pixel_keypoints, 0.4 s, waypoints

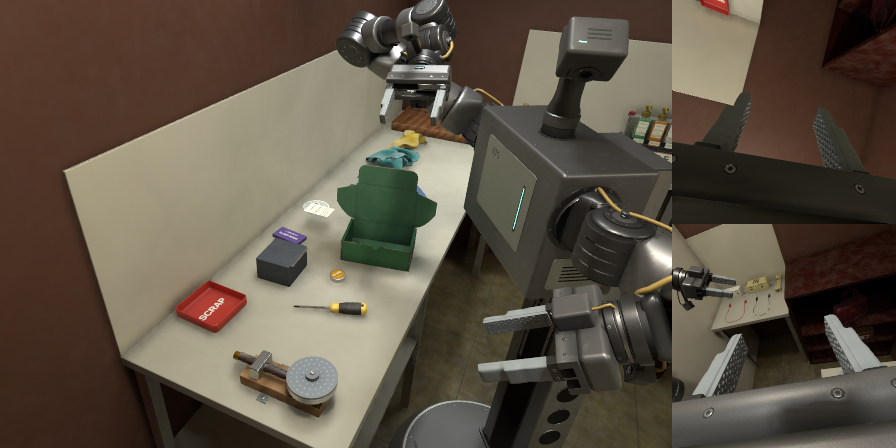R 126 -187 826, -28 77 -57, -94 -11 32, 77. L 182 142 550, -82 26 52, -32 54 -78, 63. Base. Camera 908, 3 -85 -53

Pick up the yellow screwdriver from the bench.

R548355551534431586505422603 L630573640544644651547577607 B500500500
